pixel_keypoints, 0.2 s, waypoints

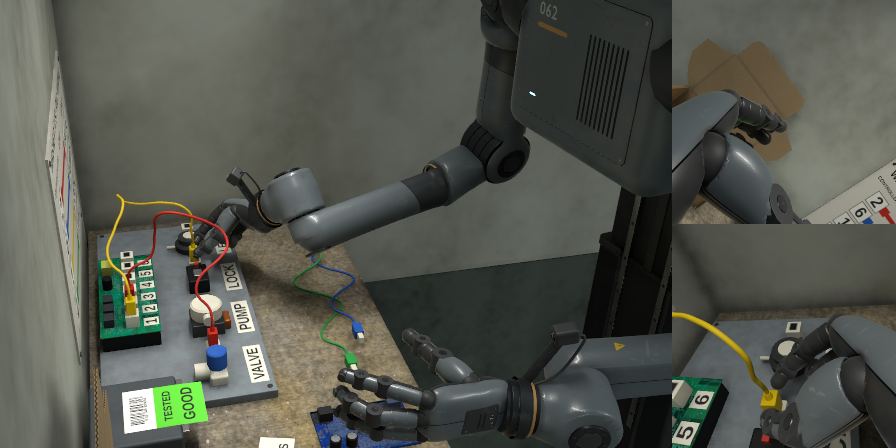R -227 39 1412, -70 69 16, -16 -37 91, 9, tips 20 29 123, 25 65 124, 6 44 68, -13 40 60. L 50 149 906, -78 -39 50, 62 -33 71, 96, tips 17 13 122, 29 -106 123, 6 -107 125, -18 -107 121. Base. Camera 788, 2 -87 -49

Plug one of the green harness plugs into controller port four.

R414459500366539499366527502t498498501i500500500m500500506r500500505 L638786500 B500500501
